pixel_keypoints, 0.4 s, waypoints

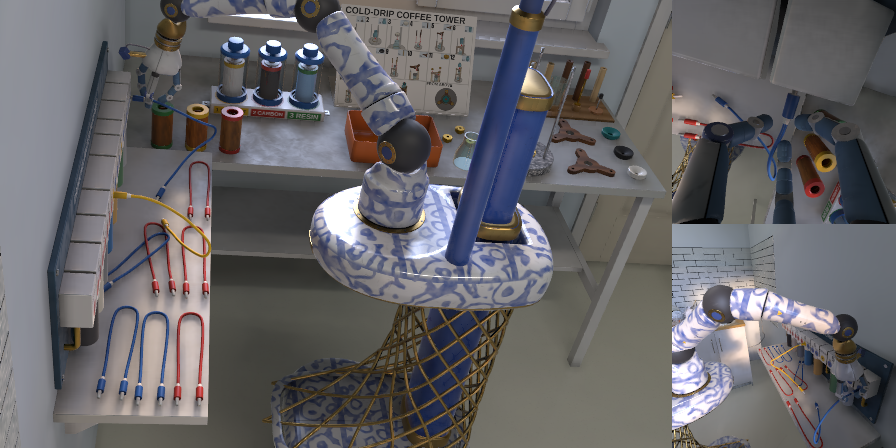R -435 -299 2088, -34 73 59, 14 -59 80, 30, tips 0 -23 146, 20 11 146, -19 12 146. Base. Camera 1253, 14 -79 -59

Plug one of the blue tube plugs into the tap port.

R339260502315323501315300499t500500501i500501501m499500501 B500500500
